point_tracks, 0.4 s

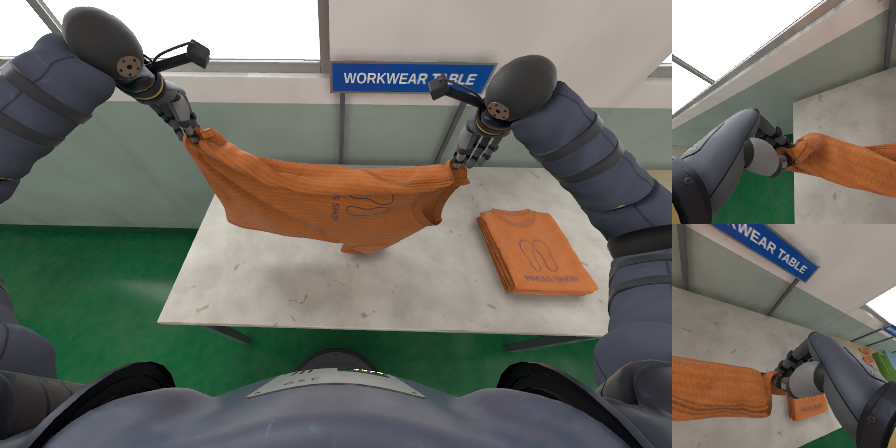R 278 -145 510, 0 57 82, 49 -71 50, 0, tips 14 36 125, 20 50 126, 3 52 127, -13 47 122, -28 49 109. L -319 -202 506, 0 57 82, 36 76 -53, 0, tips 14 -35 124, 22 -49 125, 4 -49 126, -13 -47 122, -28 -90 109. Base. Head 0 55. Camera 793, 0 -57 -82
0: (486.2, 106.6, 0.412)
1: (456.1, 161.8, 0.505)
2: (458.1, 156.8, 0.515)
3: (0.014, 0.036, 0.125)
4: (0.020, 0.050, 0.126)
5: (0.003, 0.052, 0.127)
6: (-0.013, 0.047, 0.122)
7: (-0.028, 0.049, 0.109)
10: (159.8, 74.4, 0.408)
11: (193.8, 136.2, 0.501)
12: (193.6, 131.3, 0.512)
13: (0.014, -0.035, 0.124)
14: (0.022, -0.049, 0.125)
15: (0.004, -0.049, 0.126)
16: (-0.013, -0.047, 0.122)
17: (-0.028, -0.090, 0.109)
base: (0.000, 0.000, 0.000)
head: (0.001, 0.961)

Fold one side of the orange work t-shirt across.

0: (504.7, 73.9, 0.390)
1: (469.2, 137.9, 0.483)
2: (471.8, 133.4, 0.492)
3: (0.017, 0.058, 0.117)
4: (0.020, 0.038, 0.121)
5: (0.004, 0.045, 0.123)
7: (-0.028, 0.048, 0.109)
10: (157.9, 50.0, 0.391)
11: (193.8, 118.5, 0.484)
12: (192.3, 114.1, 0.494)
13: (0.017, -0.053, 0.118)
14: (0.020, -0.039, 0.122)
15: (0.005, -0.042, 0.123)
16: (-0.013, -0.047, 0.121)
17: (-0.027, -0.090, 0.109)
head: (-0.001, 0.960)
